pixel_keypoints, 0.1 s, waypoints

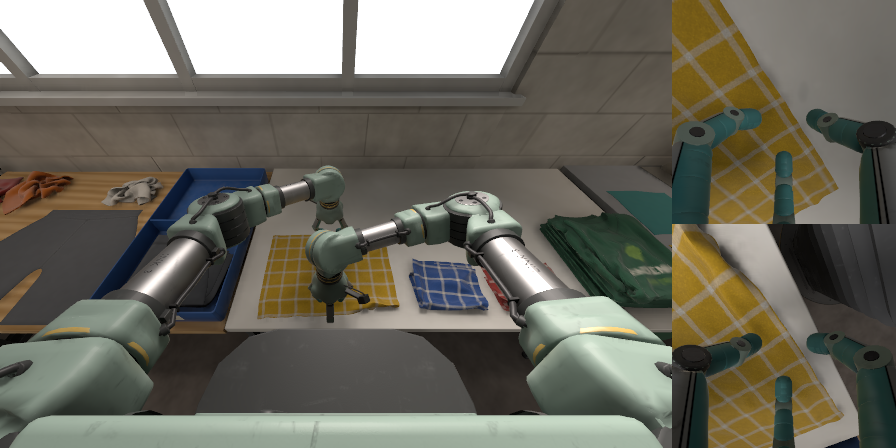R -15 221 620, 0 71 71, -86 36 -37, 48, tips 0 -32 146, 28 16 146, -28 16 146. L -21 6 802, -1 49 87, -1 -87 49, 48, tips 0 32 147, 28 -16 147, -27 -16 147. Base. Head 0 49. Camera 1502, 0 -66 -75

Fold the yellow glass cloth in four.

R495591541i500500500m500500500 L493484532494499524494520532t500499500i500500500m500500500 B500500500 E503499
